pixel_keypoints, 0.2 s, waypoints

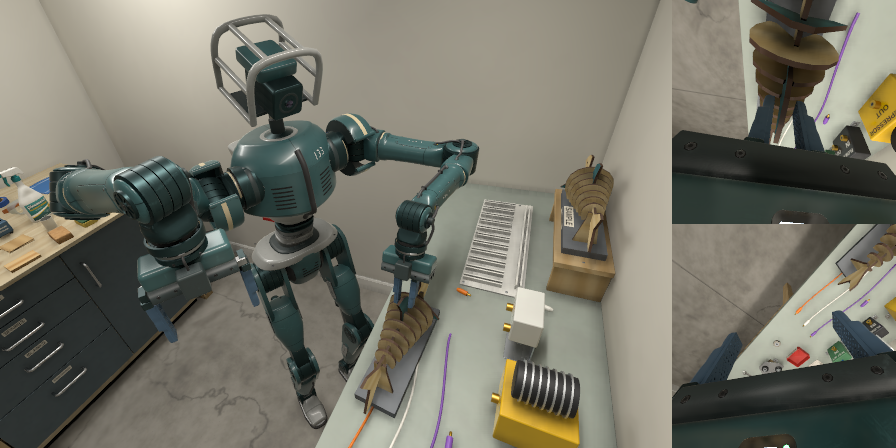R -178 131 509, 12 81 58, 89 -35 31, 110. L 160 176 813, -2 92 39, 86 22 -47, 24. Base. Camera 811, -12 -81 -58

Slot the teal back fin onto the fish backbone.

L572535490584613478550596502 B500500500
